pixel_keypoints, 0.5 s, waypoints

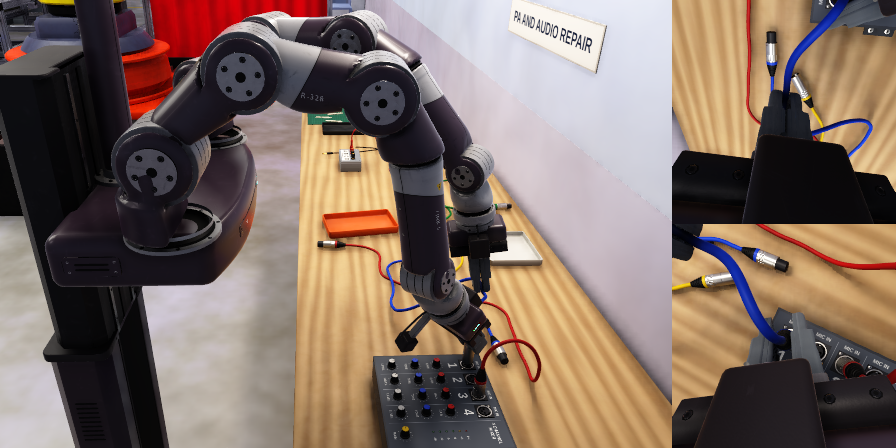R 233 198 960, 45 56 69, 60 38 -70, 18. L 260 105 1010, 19 88 44, -98 13 17, 5. Base. Camera 715, 1 -89 -46

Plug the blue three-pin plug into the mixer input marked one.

R611633506629676499638685512 L637499500638587499649585500 B500500500
